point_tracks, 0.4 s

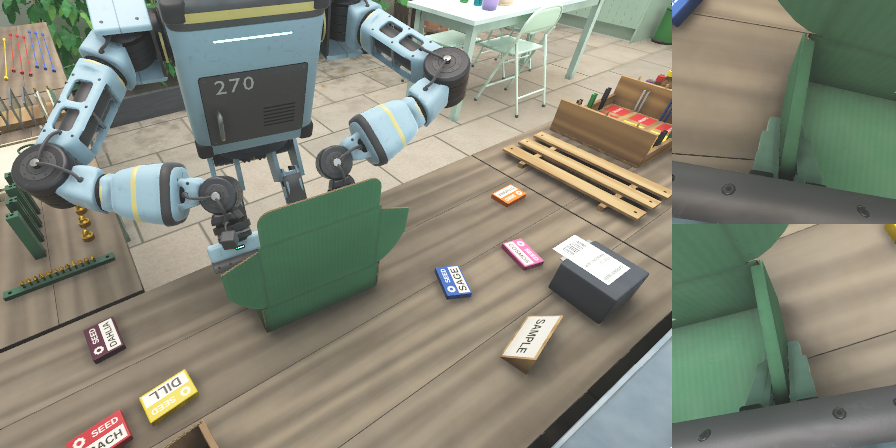R -158 143 756, 26 95 16, -89 30 -34, 10. L 50 71 840, 26 95 17, -89 31 -35, 9. Base. Camera 634, 0 -75 -66
0: (235.1, 238.2, 0.737)
1: (261.2, 293.7, 0.761)
2: (246.4, 299.4, 0.751)
10: (343.6, 202.8, 0.820)
11: (352.1, 258.3, 0.835)
12: (363.8, 253.7, 0.845)
base: (0.000, 0.000, 0.000)

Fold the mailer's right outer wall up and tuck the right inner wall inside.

0: (237.9, 246.3, 0.750)
1: (266.9, 299.6, 0.777)
2: (242.5, 308.5, 0.759)
10: (343.4, 204.9, 0.827)
11: (351.9, 259.9, 0.841)
12: (362.6, 255.9, 0.850)
